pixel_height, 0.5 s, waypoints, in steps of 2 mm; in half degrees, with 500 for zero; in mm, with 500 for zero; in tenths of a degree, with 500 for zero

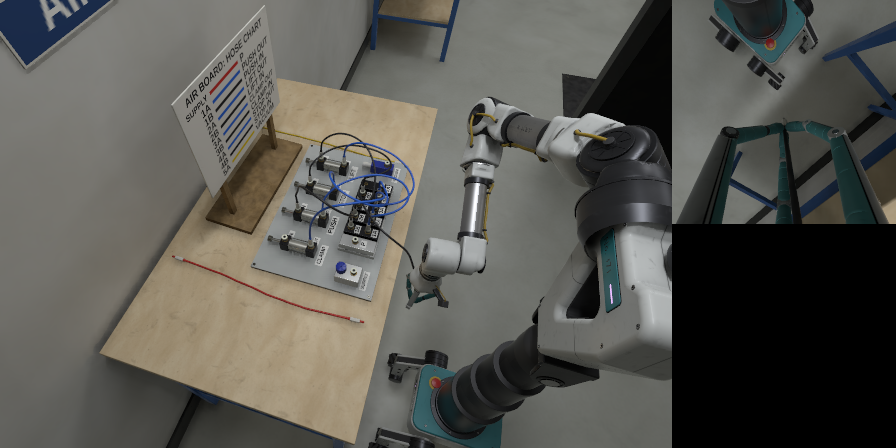R 227 1086 457, -5 100 3, -99 -6 11, 3, tips 0 -7 200, 8 5 200, -7 4 200. Base. Camera 1841, 0 83 56, 100 1 0

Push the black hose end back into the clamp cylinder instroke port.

R418280460498537456497t500509497i490494496m510494496 B500500500
